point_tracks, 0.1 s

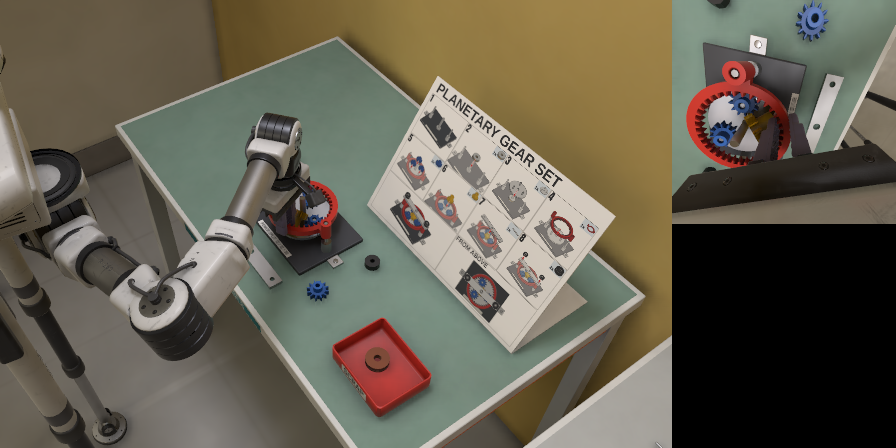R -95 0 1328, 0 66 76, -51 65 -56, 16. Base. Camera 1932, 0 -65 -76
0: (281.0, 178.3, 1.238)
1: (289.7, 217.1, 1.338)
2: (279.2, 229.4, 1.318)
base: (0.000, 0.000, 0.000)

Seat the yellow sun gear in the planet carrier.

0: (281.2, 176.8, 1.238)
1: (287.7, 218.0, 1.335)
2: (281.8, 225.0, 1.324)
